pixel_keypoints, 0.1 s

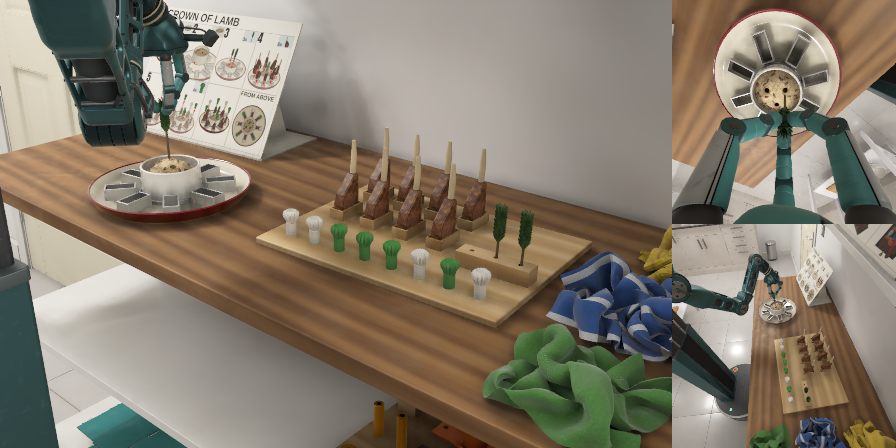R -303 -210 1425, 0 91 41, -58 33 -74, 10, tips 0 -12 152, 12 7 151, -13 7 152. Base. Camera 1415, -1 -92 -40

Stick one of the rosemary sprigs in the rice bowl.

R323225501333324499325327504t500509495i488495494m513493492 B500500500
